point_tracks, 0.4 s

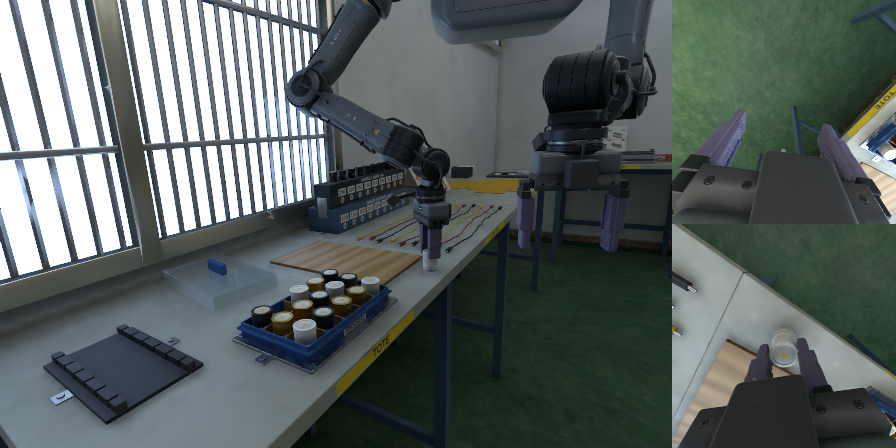R 227 65 885, 6 97 24, 16 23 -96, 34. L 322 22 516, 6 97 24, -96 -1 27, 94. Base. Camera 332, -6 -97 -24
0: (429.3, 200.9, 0.857)
1: (424.8, 246.7, 0.912)
2: (434.0, 253.4, 0.859)
10: (572.4, 152.0, 0.488)
11: (519.8, 238.1, 0.532)
12: (611.9, 239.7, 0.501)
base: (0.000, 0.000, 0.000)

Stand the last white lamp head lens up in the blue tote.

0: (428.9, 193.2, 0.853)
1: (427.1, 241.6, 0.891)
2: (430.6, 244.0, 0.872)
10: (572.6, 151.8, 0.488)
11: (520.0, 238.0, 0.532)
12: (612.1, 239.6, 0.501)
